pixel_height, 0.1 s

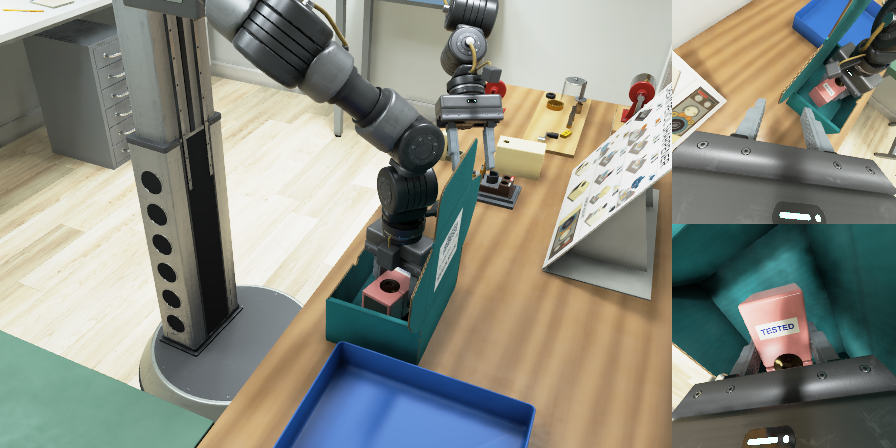R 115 704 815, 0 100 0, 77 0 -64, 58. L 252 544 977, 6 71 -70, -100 0 -9, 50. Base. Camera 752, 1 57 82, 100 -2 0

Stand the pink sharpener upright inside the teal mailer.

R395297034500500500520 L472162209 B500500500
